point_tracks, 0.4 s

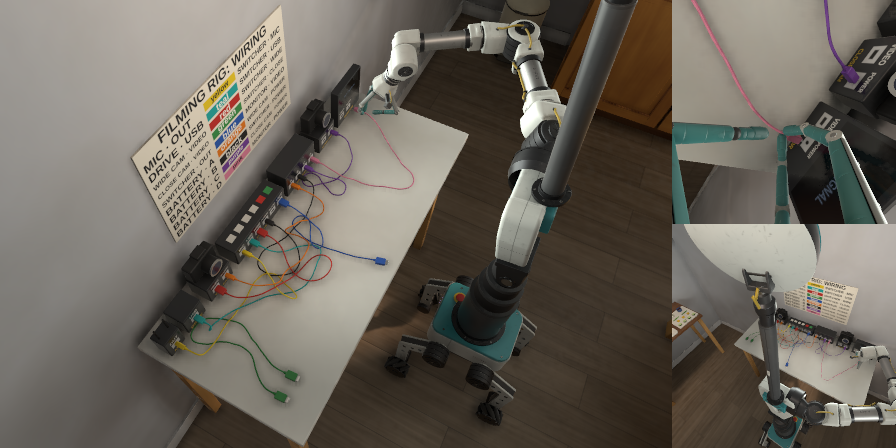R 100 -402 1807, -38 33 86, -82 -55 -15, 15, tips 0 -29 167, 6 2 199, -7 0 199. Base. Camera 1367, 0 -53 -85
0: (378.2, 91.8, 1.703)
1: (367.0, 113.2, 1.810)
2: (359.0, 107.6, 1.804)
3: (0.000, -0.029, 0.167)
4: (0.006, 0.002, 0.199)
5: (-0.007, 0.000, 0.199)
base: (0.000, 0.000, 0.000)

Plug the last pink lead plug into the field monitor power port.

0: (375.6, 91.0, 1.712)
1: (365.2, 113.3, 1.819)
2: (354.1, 105.4, 1.809)
4: (-0.017, -0.002, 0.190)
5: (0.016, -0.003, 0.190)
